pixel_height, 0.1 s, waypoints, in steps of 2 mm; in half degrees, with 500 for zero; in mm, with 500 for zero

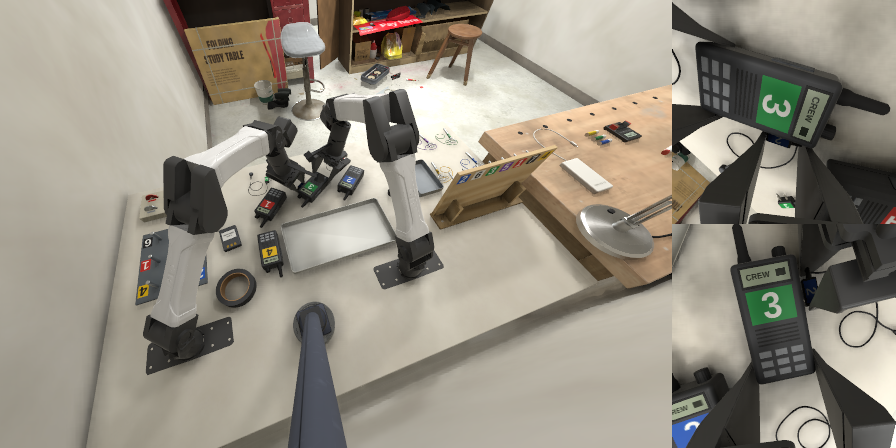R -54 604 565, -27 95 -17, -83 -14 54, 59. L -127 610 529, 4 96 26, -52 24 -82, 36. Camera 1430, 0 85 52, 100 0 0

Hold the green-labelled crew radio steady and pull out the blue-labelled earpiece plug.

R320177413500500500491 L299185411500500502491
